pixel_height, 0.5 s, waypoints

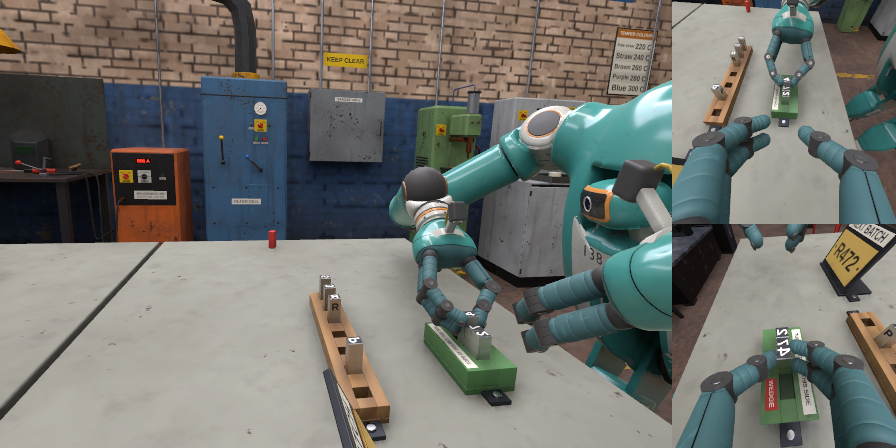R 170 213 464, 10 59 -80, -99 -1 -13, 10, tips 0 -14 144, 12 14 146, -12 14 146. L 198 149 314, -16 63 76, 98 0 20, 30, tips 0 24 145, 12 -23 146, -12 -23 147. Base. Camera 273, 1 21 98, 100 -3 0

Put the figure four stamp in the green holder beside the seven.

R466322054500500500490t500512495i500490496m500490497 L562325124500500500501t500500500i500501500m500500500
